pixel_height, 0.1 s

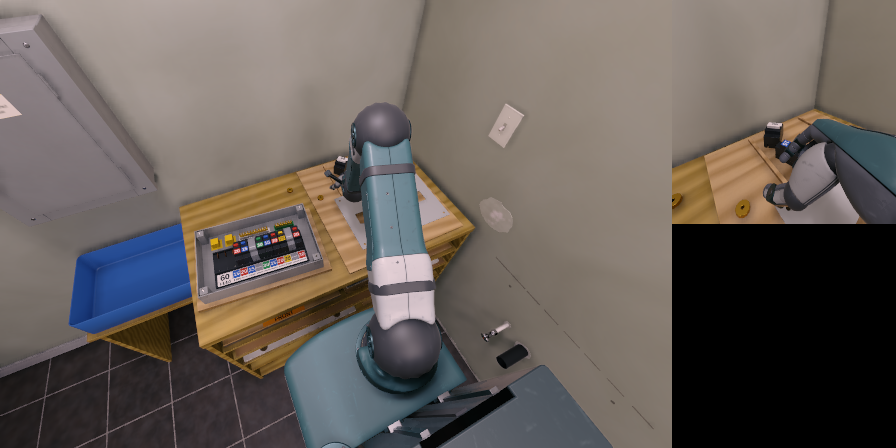R 1 743 738, -53 76 37, 56 -1 83, 22, tips 15 21 124, 15 73 125, 7 44 74. Base. Head -24 54. Camera 870, 0 81 59, 100 0 0

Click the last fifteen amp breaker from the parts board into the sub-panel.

R349174124503513504501t500500500i501500501m500500500 B500500500 E500500
